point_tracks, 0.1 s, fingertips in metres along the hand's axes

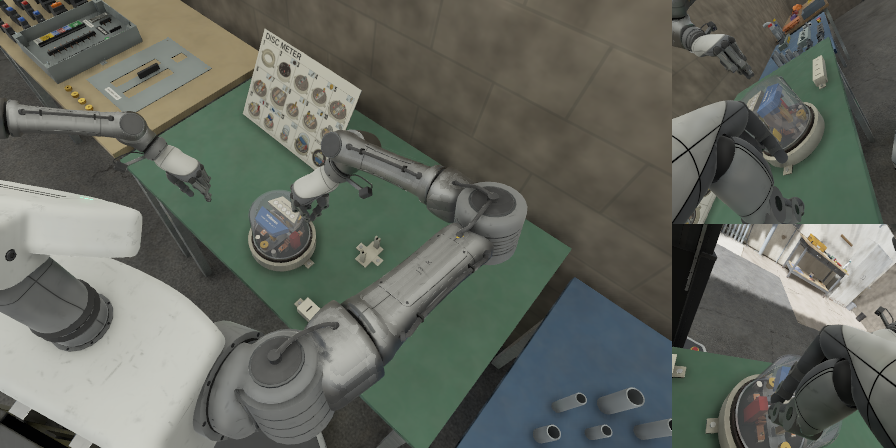R -69 -17 1024, -10 55 83, -96 16 -22, 0, tips 17 40 134, 20 52 135, 7 47 74, -11 45 65. L -374 -78 1123, 16 58 80, -92 -20 33, 27, tips 14 -21 134, 17 -81 136, 7 -47 80, -11 -43 71. Base. Camera 1044, 1 -54 -84
0: (309.4, 185.8, 0.925)
1: (311.1, 215.4, 1.027)
2: (303.2, 216.6, 1.022)
3 thumb: (0.017, 0.040, 0.134)
4 index: (0.020, 0.052, 0.135)
5 middle: (0.007, 0.047, 0.074)
6 ring: (-0.011, 0.045, 0.065)
10: (176.8, 163.9, 1.027)
11: (190.6, 192.9, 1.131)
12: (204.4, 196.0, 1.115)
13 thumb: (0.014, -0.021, 0.134)
14 index: (0.017, -0.081, 0.136)
15 middle: (0.007, -0.047, 0.080)
16 ring: (-0.011, -0.043, 0.071)
base: (0.000, 0.000, 0.000)

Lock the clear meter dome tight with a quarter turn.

0: (298.3, 179.4, 0.923)
1: (302.2, 209.7, 1.025)
2: (294.6, 212.0, 1.019)
3 thumb: (0.018, 0.043, 0.133)
4 index: (0.020, 0.055, 0.135)
6 ring: (-0.011, 0.045, 0.066)
10: (177.1, 164.2, 1.028)
11: (190.8, 193.3, 1.131)
12: (204.3, 196.3, 1.116)
13 thumb: (0.014, -0.022, 0.134)
14 index: (0.017, -0.080, 0.136)
